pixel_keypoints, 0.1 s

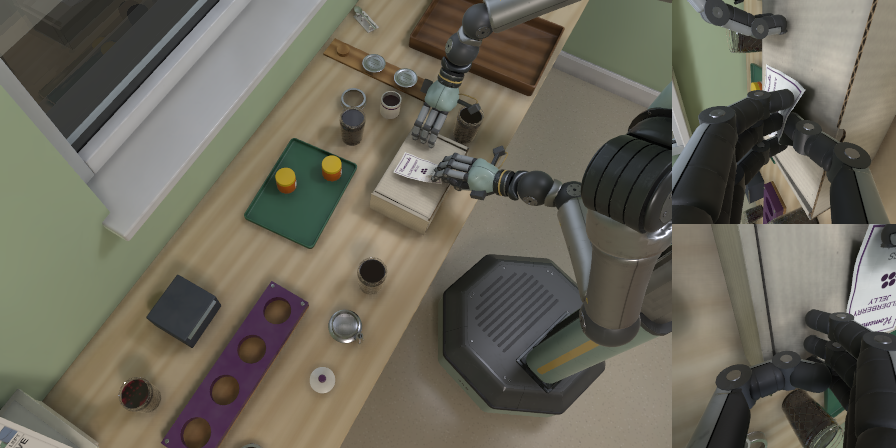R 236 -231 1425, -24 76 60, -43 47 -77, 0, tips 0 21 107, 23 26 147, 0 25 146, -23 25 146. L 258 -125 1348, -76 -20 61, 41 58 70, 0, tips 0 7 144, 23 -1 144, 0 -7 146, -23 -1 146. Base. Camera 1288, 0 -42 -91

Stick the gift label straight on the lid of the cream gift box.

R607303500591363500589367501t500500499i500499499m500500500r500497500 L649433499605426499603418499t500494497i500500500m500512494r500501499 B500500500
